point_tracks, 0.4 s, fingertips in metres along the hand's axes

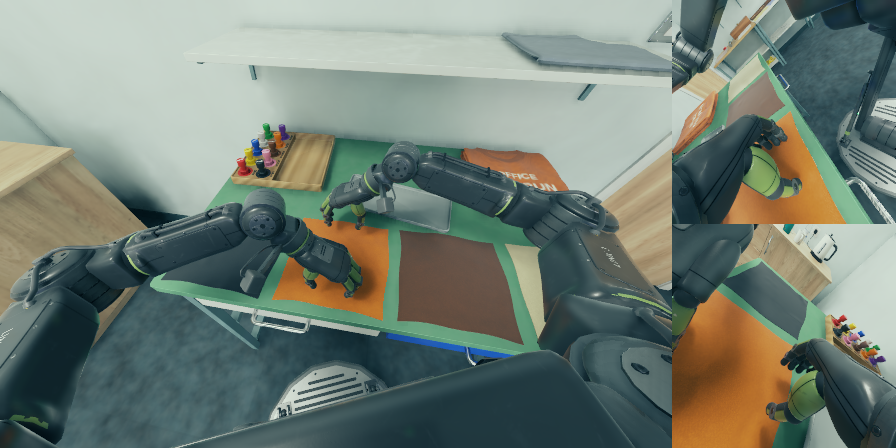R 20 -2 592, -1 64 77, -98 -17 13, 61, tips 15 9 124, 21 85 126, 4 85 125, -12 86 121, -27 87 109. L -12 136 479, 1 64 77, -98 -15 13, 61, tips 15 -9 125, 21 -85 125, 4 -85 125, -12 -85 121, -28 -88 109. Base. Head -12 50. Camera 500, 0 -64 -77
0: (344.6, 187.5, 0.500)
1: (357.9, 224.8, 0.586)
2: (327.7, 219.7, 0.597)
3 thumb: (0.015, 0.009, 0.124)
4 index: (0.021, 0.085, 0.126)
5 middle: (0.004, 0.085, 0.125)
6 ring: (-0.012, 0.086, 0.121)
7 little: (-0.027, 0.087, 0.109)
10: (327.5, 257.2, 0.387)
11: (311.1, 283.0, 0.484)
12: (348.0, 290.1, 0.474)
13 thumb: (0.015, -0.009, 0.125)
14 index: (0.021, -0.085, 0.125)
15 middle: (0.004, -0.085, 0.125)
16 ring: (-0.012, -0.085, 0.121)
17 little: (-0.028, -0.088, 0.109)
base: (0.000, 0.000, 0.000)
head: (-0.211, 0.872)

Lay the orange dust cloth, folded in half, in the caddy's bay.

0: (345.1, 190.1, 0.503)
1: (357.7, 226.6, 0.591)
2: (327.9, 221.3, 0.601)
3 thumb: (0.015, 0.008, 0.124)
4 index: (0.021, 0.084, 0.126)
5 middle: (0.004, 0.084, 0.125)
6 ring: (-0.012, 0.087, 0.121)
10: (327.2, 258.9, 0.391)
11: (310.9, 284.1, 0.489)
12: (347.6, 291.2, 0.478)
15 middle: (0.004, -0.086, 0.125)
